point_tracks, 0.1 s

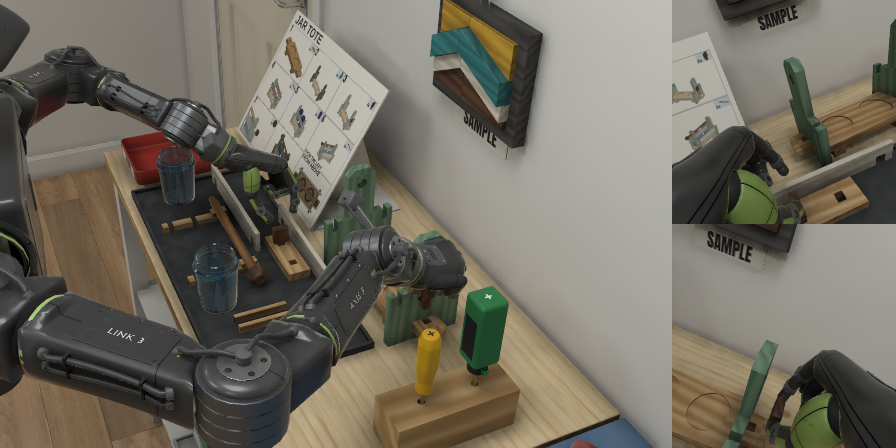R 136 90 1235, 1 53 85, 90 -38 23, 12, tips 15 28 124, 16 66 125, 6 45 63, -10 42 56, -22 42 51. L -98 -23 1466, 29 91 31, -90 36 -24, 18, tips 15 -24 124, 15 -70 125, 6 -43 74, -10 -40 66, -21 -39 60. Base. Camera 916, 2 -82 -57
0: (434.1, 242.8, 1.134)
1: (417.2, 288.5, 1.232)
2: (436.2, 279.8, 1.239)
3: (0.015, 0.028, 0.124)
4: (0.016, 0.066, 0.125)
5: (0.006, 0.045, 0.063)
6: (-0.010, 0.042, 0.056)
7: (-0.022, 0.042, 0.051)
10: (257.5, 146.1, 1.429)
11: (269.2, 214.0, 1.461)
12: (288.8, 206.3, 1.470)
13: (0.015, -0.024, 0.124)
14: (0.015, -0.070, 0.125)
15: (0.006, -0.043, 0.074)
16: (-0.010, -0.040, 0.066)
17: (-0.021, -0.039, 0.060)
base: (0.000, 0.000, 0.000)

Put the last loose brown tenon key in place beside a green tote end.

0: (444.2, 246.4, 1.158)
1: (429.5, 287.7, 1.259)
2: (441.2, 282.7, 1.263)
3: (0.018, 0.048, 0.118)
4: (0.018, 0.048, 0.120)
6: (-0.010, 0.043, 0.056)
10: (257.5, 146.0, 1.429)
11: (269.1, 213.9, 1.462)
12: (288.8, 206.1, 1.470)
14: (0.014, -0.069, 0.125)
